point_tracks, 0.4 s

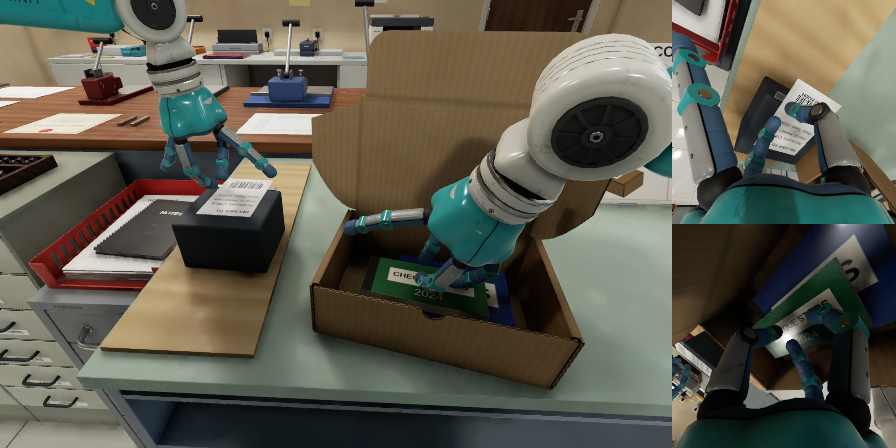R 102 49 363, -26 56 78, -29 73 -62, 10, tips 0 -12 123, 39 0 123, 0 12 123, -96 0 108. L -180 -73 481, 13 78 62, 31 -62 72, 11, tips 0 10 123, 95 0 110, 0 -14 123, -96 0 109. Base. Head 17 33. Camera 1049, 0 -84 -55
0: (493.1, 200.8, 0.269)
1: (425.8, 255.1, 0.372)
2: (422.8, 276.7, 0.353)
3: (0.000, -0.012, 0.123)
4: (0.039, 0.000, 0.123)
5: (0.000, 0.012, 0.123)
6: (-0.096, 0.000, 0.108)
10: (182.7, 93.7, 0.407)
11: (222.1, 169.9, 0.492)
12: (210.2, 180.5, 0.470)
13: (0.000, 0.010, 0.123)
14: (0.095, 0.000, 0.110)
15: (0.000, -0.014, 0.123)
16: (-0.096, 0.000, 0.109)
base: (0.000, 0.000, 0.000)
head: (0.297, 0.581)

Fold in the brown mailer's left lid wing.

0: (493.1, 201.6, 0.269)
1: (425.9, 255.5, 0.372)
2: (422.9, 277.4, 0.353)
4: (0.041, 0.000, 0.124)
6: (-0.097, 0.000, 0.108)
10: (182.8, 93.9, 0.409)
11: (220.2, 171.2, 0.491)
12: (212.6, 178.1, 0.477)
13: (0.000, 0.001, 0.119)
14: (0.094, 0.000, 0.110)
15: (0.000, 0.001, 0.118)
16: (-0.093, 0.000, 0.112)
